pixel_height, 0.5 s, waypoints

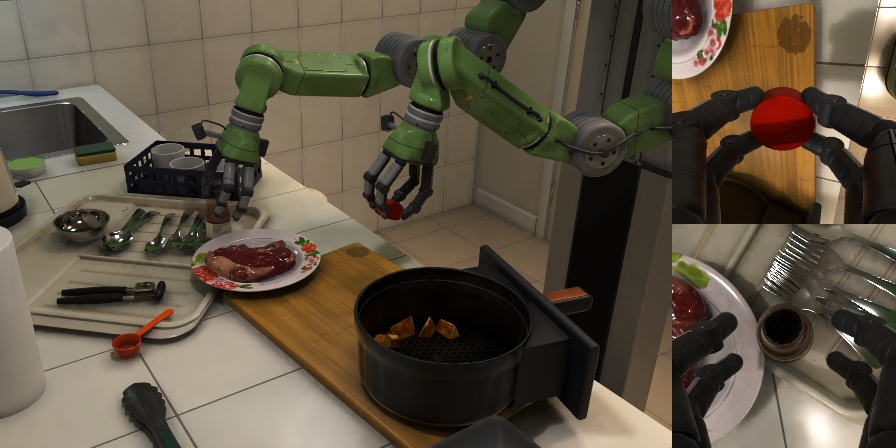R -216 530 1181, -32 94 -14, -40 0 92, 68, tips 18 -42 146, 18 43 147, -18 43 147, -18 -43 147. L 90 494 1079, -31 95 -5, 81 29 51, 25, tips 19 19 146, 18 -22 146, -18 -22 146, -18 20 146. Camera 622, 0 44 90, 100 1 0

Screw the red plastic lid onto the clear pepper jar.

R221216062499501500482t500510500i500491500m500491500r500509500 L389206128500500500485t499474488i502538480m502538480r502464481
